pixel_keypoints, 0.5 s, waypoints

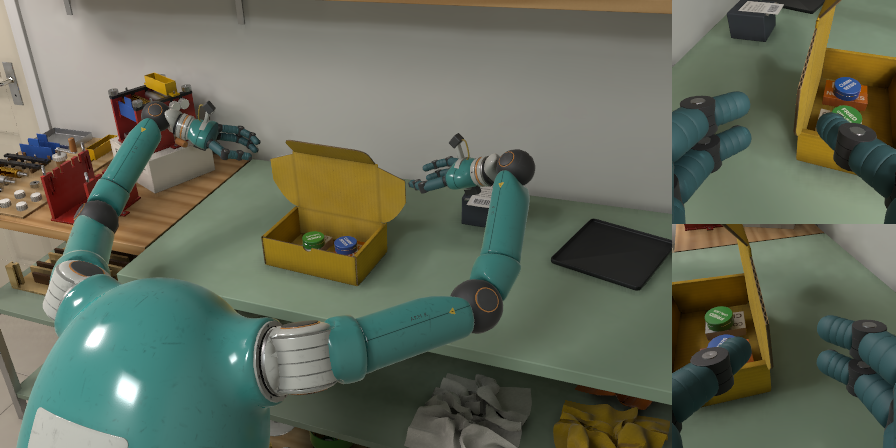R 186 -98 1632, -67 3 74, 65 -46 61, 39, tips 0 -28 145, 12 28 146, -12 28 147. L -206 -175 1815, 94 34 -2, -21 54 -82, 39, tips 0 28 146, 12 -28 146, -12 -28 147. Base. Camera 942, -7 -87 -49

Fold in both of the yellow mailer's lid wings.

R626439513573455512591434513t500500500i500501500m500500500 L371378507415411509422396505t500500500i500500500m500500500 B500500500
